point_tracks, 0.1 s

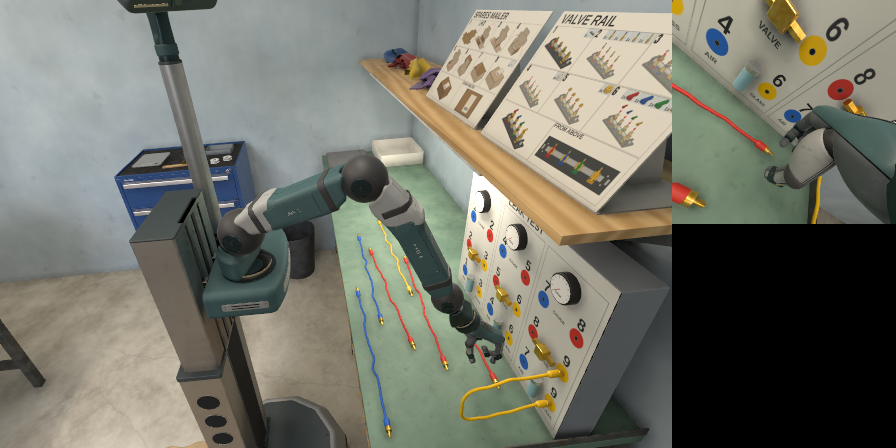R 386 355 957, 4 91 41, 100 -1 -7, 22, tips 15 21 124, 15 73 126, 7 43 74. Base. Camera 909, -6 -85 -52
0: (488.1, 321.4, 0.907)
1: (473.8, 357.8, 0.958)
2: (490.1, 358.0, 0.955)
3: (0.015, 0.021, 0.124)
4: (0.015, 0.073, 0.126)
5: (0.007, 0.043, 0.074)
base: (0.000, 0.000, 0.000)

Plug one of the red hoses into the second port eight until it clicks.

0: (488.7, 323.9, 0.934)
1: (477.0, 361.5, 0.977)
2: (492.5, 360.4, 0.977)
3: (0.015, 0.020, 0.125)
5: (0.007, 0.043, 0.073)
